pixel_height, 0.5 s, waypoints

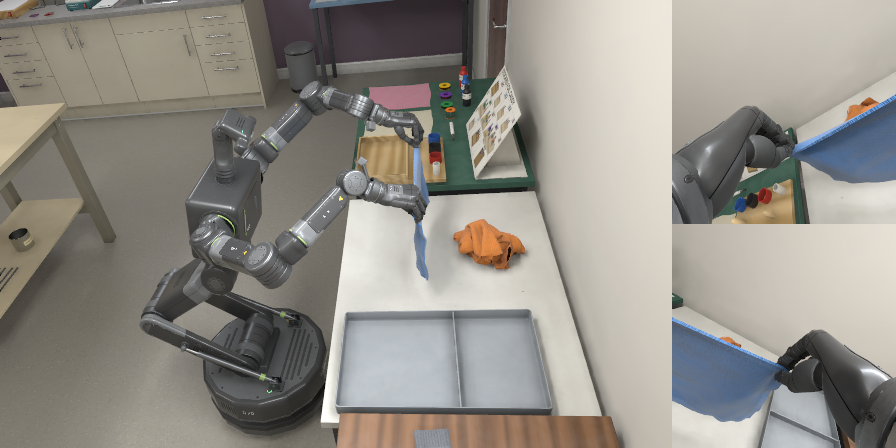R 100 973 1267, 35 93 13, 94 -34 -9, 0, tips 15 40 125, 22 52 126, 7 51 127, -12 47 122, -28 49 109. L 137 975 1638, 35 94 0, -94 35 1, 0, tips 15 -44 124, 22 -48 125, 2 -54 127, -12 -47 122, -27 -49 109. Base. Camera 1305, -8 61 79, 99 13 0

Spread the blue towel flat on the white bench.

R416212331501500500500t505537481i496479490m498486492r500500500l500500500 L414143330500501501500t504467481i497519491m503513493r500500500l500500500 B499500500
